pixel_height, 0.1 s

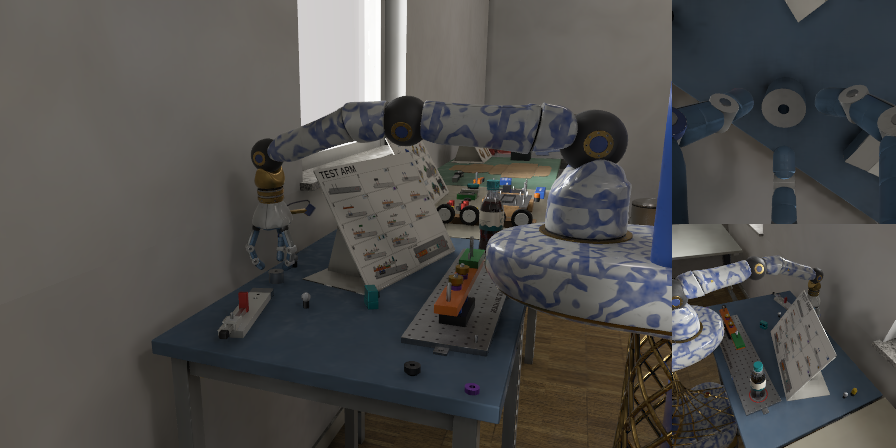R -147 394 1266, 2 100 8, -22 9 -97, 50, tips 0 -33 146, 29 16 146, -29 17 147. Base. Camera 445, 0 24 97, 100 2 0

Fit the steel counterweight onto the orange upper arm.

R275268031500500500501t500500500i500500500m500500500 B500500500
